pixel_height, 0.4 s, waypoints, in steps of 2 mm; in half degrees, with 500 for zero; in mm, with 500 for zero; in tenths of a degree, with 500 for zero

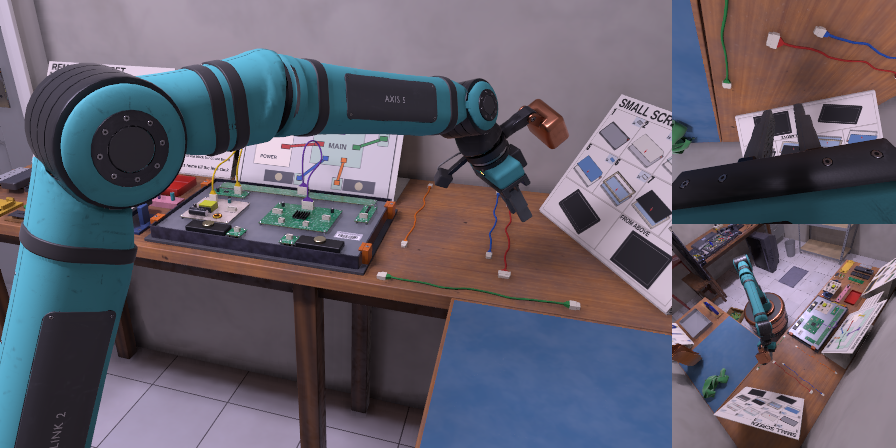R 318 410 894, 53 83 13, -23 -1 97, 25. Base. Camera 1347, 0 44 90, 100 1 0

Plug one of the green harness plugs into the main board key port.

R530242454499554495500 B500500500
